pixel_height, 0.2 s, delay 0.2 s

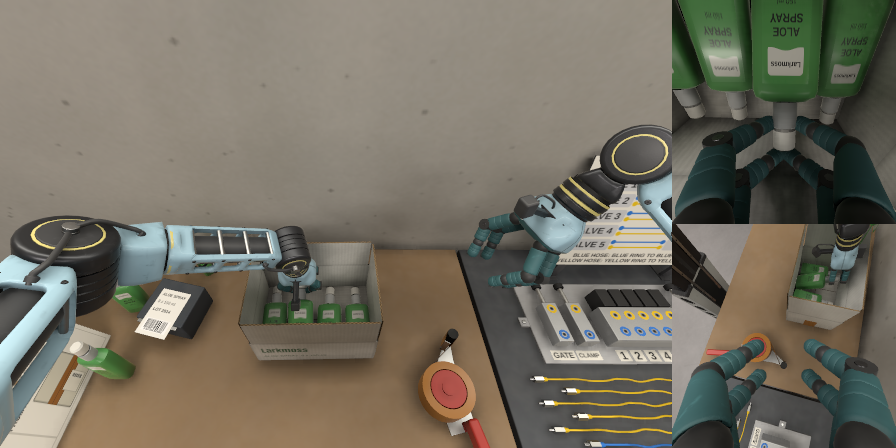R 249 408 268, -49 86 -13, -26 0 97, 40, tips 19 -28 131, 19 28 131, -19 28 131, -19 -28 131. L -87 664 386, -1 97 25, -100 0 -3, 16, tips 19 17 130, 19 -16 130, -19 -5 129, -19 5 130. Base. Head 0 49. Camera 756, 0 75 66, 100 0 0

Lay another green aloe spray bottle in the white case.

R491264347500500500499t500500500i500500500m500500500r500500500 L302287048505500500484t500481491i500531483m500527481r500473481 B500500500 E500500
